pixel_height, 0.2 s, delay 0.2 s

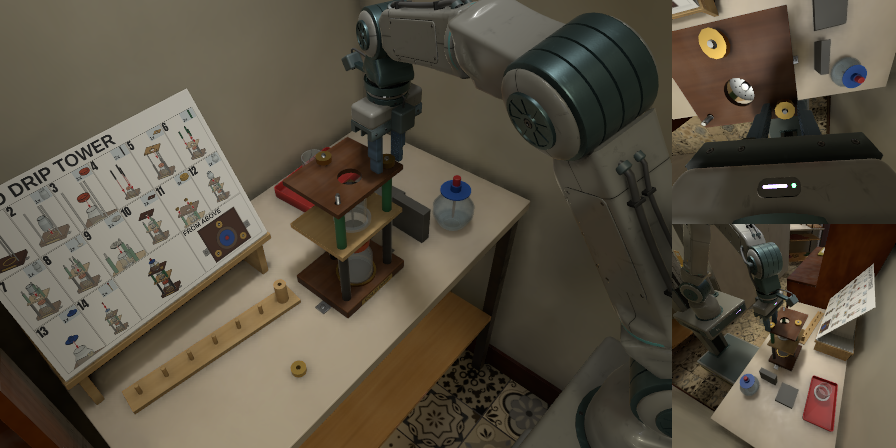R 46 561 712, -1 100 -2, 75 2 66, 37. Camera 844, -5 70 71, 100 7 0

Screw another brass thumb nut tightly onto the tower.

R386158283501394501500
